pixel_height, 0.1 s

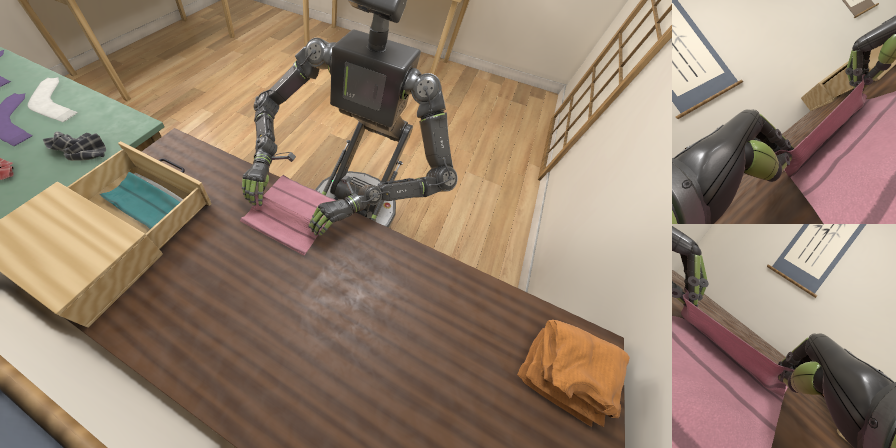R -231 840 655, -7 69 -72, -7 -73 -68, 0, tips 12 50 123, 23 51 126, 2 54 127, -12 47 121, -28 49 110. L -37 835 553, -63 68 -38, 59 73 35, 0, tips 14 -41 121, 21 -47 125, 4 -45 124, -13 -46 122, -27 -48 109. Base. Camera 886, 4 83 56, 100 -5 0

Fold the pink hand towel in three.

R260200039498500500500t509536477i495475487m503485492l500500500 L313225044499500502500t506469482i496522487m501510494r500499500l500499500
